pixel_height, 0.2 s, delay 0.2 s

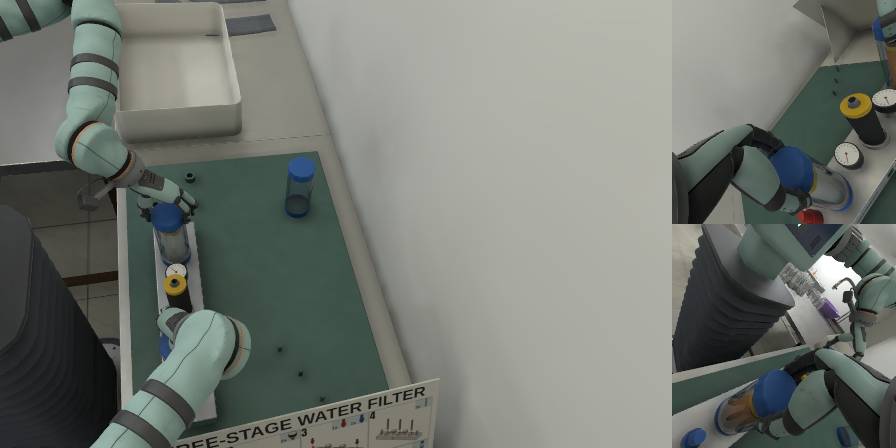R -138 797 305, 0 100 0, -64 0 77, 51, tips 12 7 105, 18 72 105, 3 71 105. L -200 798 546, -1 100 0, -100 -1 -9, 51, tips 13 -8 105, 18 -72 105, 3 -72 105. Base. Camera 985, 11 81 57, 99 -14 0

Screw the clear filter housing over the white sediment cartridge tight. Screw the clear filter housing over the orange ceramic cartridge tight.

R178344188500590500485t501513499i500491499m500495500 L166216186499587501485t500487499i500509500m500506500 B500500500
